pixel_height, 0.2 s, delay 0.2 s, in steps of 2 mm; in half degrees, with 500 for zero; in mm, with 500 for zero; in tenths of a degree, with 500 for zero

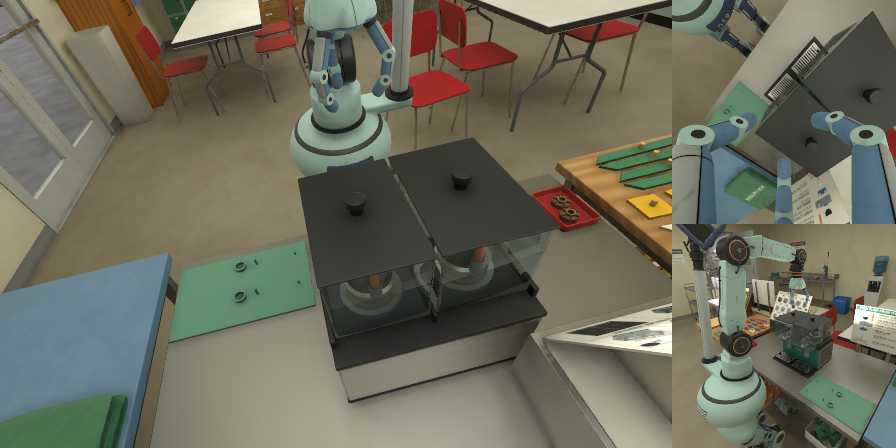R -12 213 500, 0 100 0, 40 0 -91, 69, tips 0 -43 146, 37 22 146, -37 21 147. Base. Camera 1418, -10 70 70, 99 15 0

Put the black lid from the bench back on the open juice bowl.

done
